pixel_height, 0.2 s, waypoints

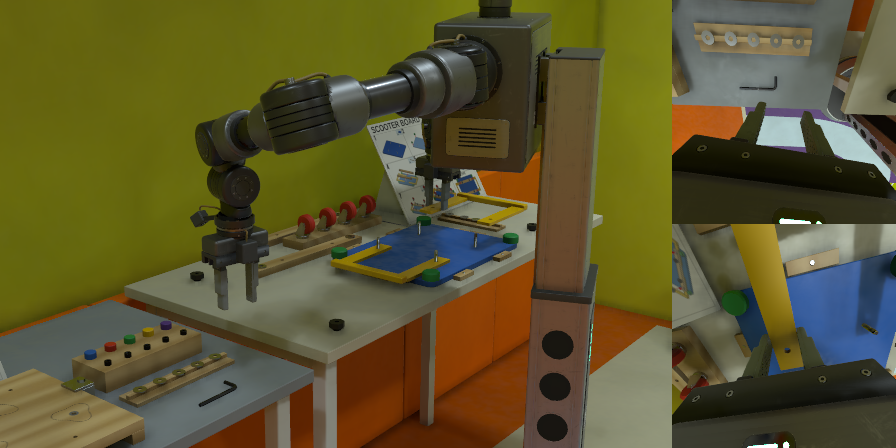R 261 634 2401, -1 100 0, 78 1 -62, 35. L -176 586 1572, 0 100 0, 76 0 64, 49. Base. Camera 727, 0 28 96, 100 0 0

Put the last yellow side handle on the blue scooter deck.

R433209080500500499490 L236297142
